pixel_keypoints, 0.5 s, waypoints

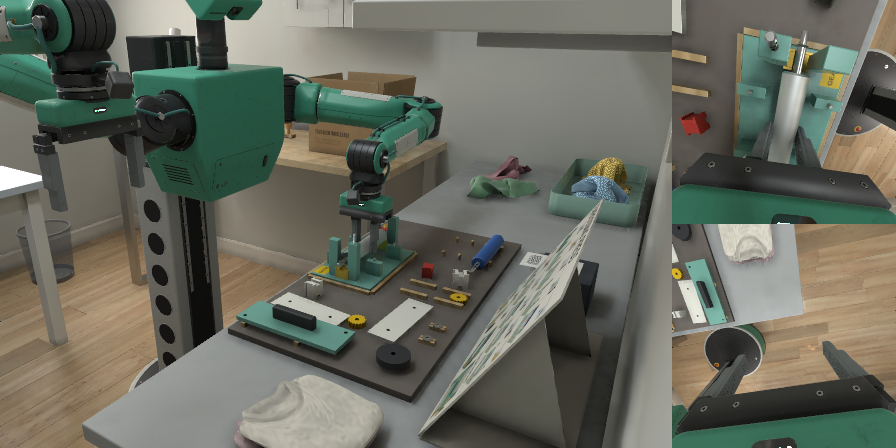R -315 -47 715, -1 93 36, -51 30 -80, 110. L 66 50 1223, 0 93 36, -86 -19 48, 31. Base. Camera 546, 1 -93 -36

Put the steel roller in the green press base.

R251311500304430500220466500 L529463503524536497532537509 B500500500
